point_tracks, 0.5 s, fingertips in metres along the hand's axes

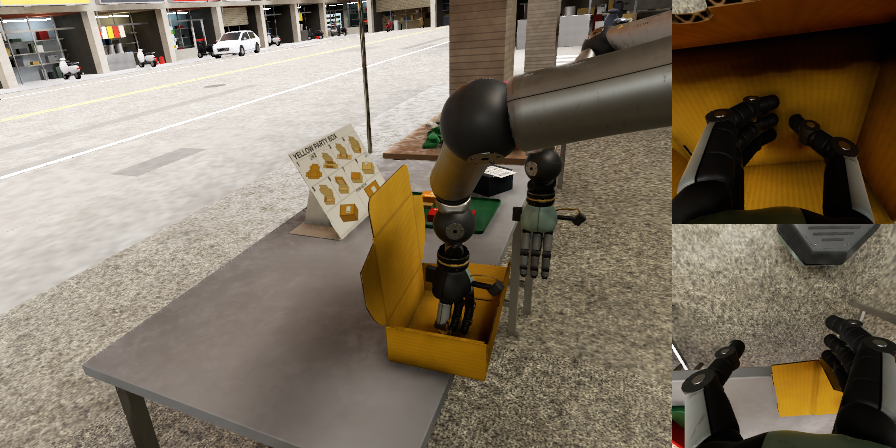R 478 88 1144, 8 93 35, -41 35 -84, 94, tips 0 -57 145, 23 54 146, 0 55 147, -23 54 147. L 233 213 970, 7 92 39, -57 36 -74, 11, tips 0 15 143, 23 -14 144, 0 -14 145, -23 -15 145. Base. Camera 614, -9 -92 -39
0: (538.3, 212.7, 1.102)
1: (535.9, 250.3, 1.192)
2: (533.2, 270.1, 1.096)
3 thumb: (0.000, -0.057, 0.145)
4 index: (0.023, 0.054, 0.146)
5 middle: (0.000, 0.055, 0.147)
6 ring: (-0.023, 0.054, 0.147)
10: (451.3, 276.3, 0.923)
11: (446.5, 331.9, 0.958)
12: (452.5, 323.9, 0.981)
13 thumb: (0.000, 0.015, 0.143)
14 index: (0.023, -0.014, 0.144)
15 middle: (0.000, -0.014, 0.145)
16 ring: (-0.023, -0.015, 0.145)
base: (0.000, 0.000, 0.000)

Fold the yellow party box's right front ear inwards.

0: (497.7, 215.5, 1.104)
1: (498.9, 250.4, 1.201)
2: (492.5, 273.5, 1.100)
3 thumb: (0.000, -0.060, 0.145)
4 index: (0.023, 0.059, 0.147)
5 middle: (0.000, 0.058, 0.147)
6 ring: (-0.023, 0.059, 0.147)
10: (450.7, 281.9, 0.923)
11: (444.9, 338.3, 0.955)
12: (452.0, 328.9, 0.983)
13 thumb: (0.000, 0.018, 0.144)
14 index: (0.023, -0.016, 0.146)
15 middle: (0.000, -0.017, 0.146)
16 ring: (-0.023, -0.016, 0.146)
